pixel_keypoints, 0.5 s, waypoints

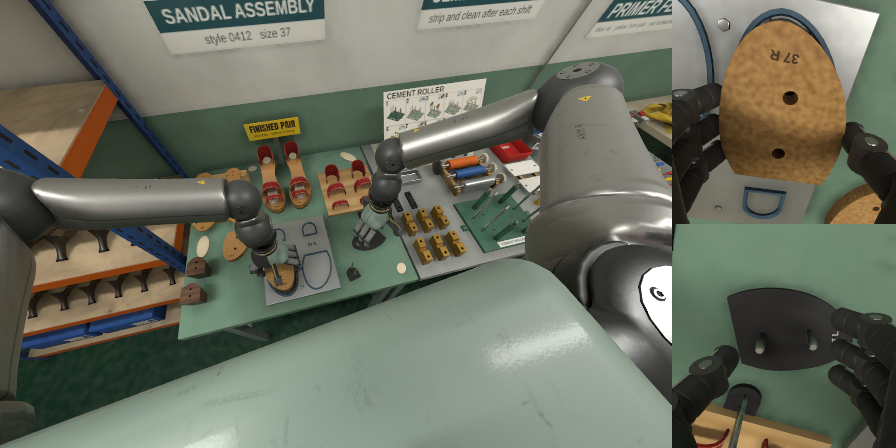R 122 27 743, 0 53 85, -76 56 -34, 64, tips 0 -42 145, 23 40 147, 0 40 146, -23 40 147. L -171 131 669, 0 53 85, -94 29 -18, 81, tips 0 48 145, 23 -48 147, 0 -50 147, -23 -47 147. Base. Head -19 58. Camera 704, 0 -53 -85

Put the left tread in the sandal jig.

R541480500545499502525523498t500500500i500500500m500501501r500500500 L433541517428573517456560513t500487499i500507500m500509500r500505500 B500500500
